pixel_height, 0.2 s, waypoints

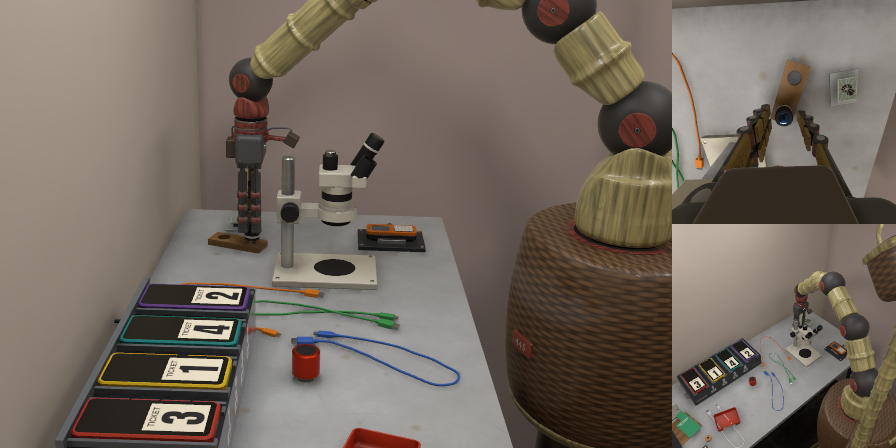R -151 586 1567, 0 100 0, 1 0 100, 43. Camera 651, 1 35 94, 100 -3 0

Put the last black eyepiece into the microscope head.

R250223051500500500500
